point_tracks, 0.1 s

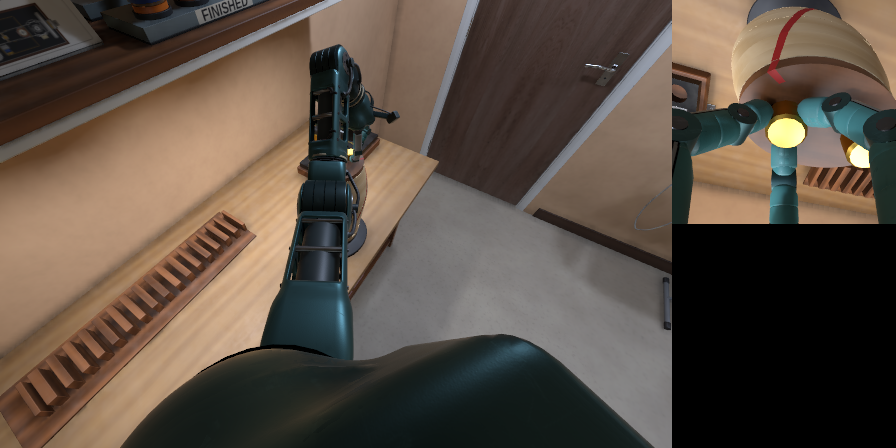R 41 -190 716, -1 59 80, -73 54 -41, 21, tips 0 -17 151, 17 10 151, -17 10 151. Base. Head -36 54. Camera 830, 0 -59 -81
0: (353.1, 109.2, 0.619)
1: (355.7, 148.1, 0.724)
2: (344.8, 154.8, 0.707)
3: (0.000, -0.017, 0.151)
4: (0.017, 0.010, 0.151)
5: (-0.017, 0.010, 0.151)
base: (0.000, 0.000, 0.000)
head: (-0.628, 0.941)

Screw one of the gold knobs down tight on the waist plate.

0: (352.5, 108.7, 0.617)
1: (354.4, 149.8, 0.717)
2: (346.0, 152.3, 0.711)
3: (0.000, 0.003, 0.140)
4: (-0.011, -0.006, 0.131)
5: (0.011, -0.006, 0.132)
